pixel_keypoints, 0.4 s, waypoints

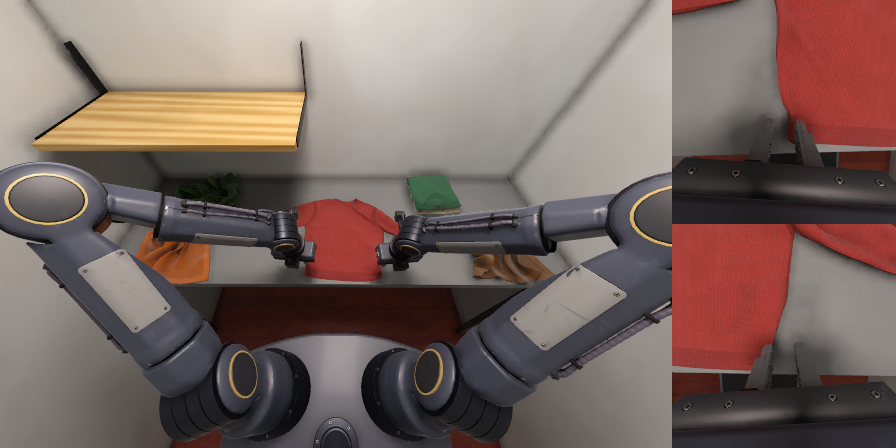R 163 117 685, -3 41 91, 100 -6 6, 24. L -108 111 689, 4 42 91, 99 7 -8, 24. Base. Head 0 52. Camera 1468, 0 -61 -79

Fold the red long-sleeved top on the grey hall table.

R566501593543515580556508593 L451498589473515573459506590 B500500500 E501499
